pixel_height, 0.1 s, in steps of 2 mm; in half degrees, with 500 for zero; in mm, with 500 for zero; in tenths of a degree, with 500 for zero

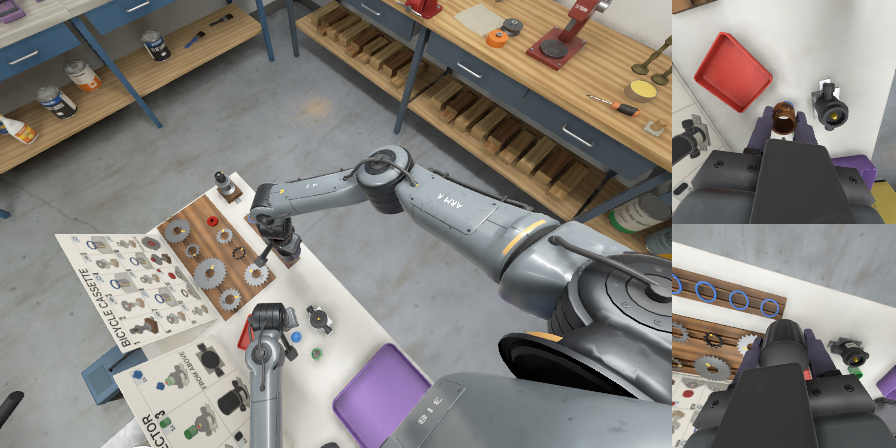R -153 851 282, 0 100 0, 93 0 -37, 56. L -153 890 61, 0 100 0, 94 0 34, 32. Base. Camera 1806, 0 92 40, 100 0 0

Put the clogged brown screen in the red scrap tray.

R287249478500500500489 L267328457500500500492 B500500500
